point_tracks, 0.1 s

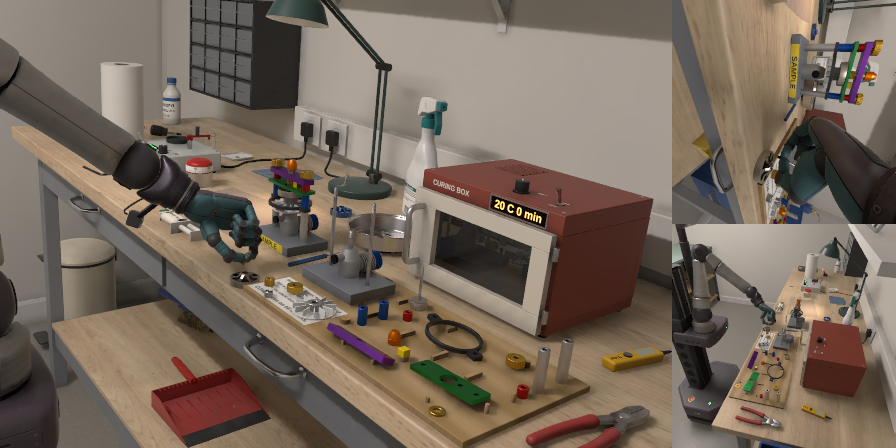R -141 62 1158, 55 79 -27, 61 -16 77, 0, tips 17 38 106, 19 52 108, 7 44 67, -10 41 59, -22 40 54. Base. Camera 456, 7 -95 -31
0: (211.3, 203.0, 1.190)
1: (243.8, 262.4, 1.150)
2: (252.6, 259.9, 1.166)
3: (0.017, 0.038, 0.106)
4: (0.019, 0.052, 0.108)
5: (0.007, 0.044, 0.067)
6: (-0.010, 0.041, 0.059)
7: (-0.022, 0.040, 0.054)
base: (0.000, 0.000, 0.000)

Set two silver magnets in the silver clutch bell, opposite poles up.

0: (213.4, 199.8, 1.188)
1: (244.3, 261.2, 1.152)
2: (252.9, 258.7, 1.167)
3: (0.017, 0.039, 0.105)
4: (0.019, 0.050, 0.107)
6: (-0.010, 0.042, 0.059)
7: (-0.022, 0.040, 0.053)
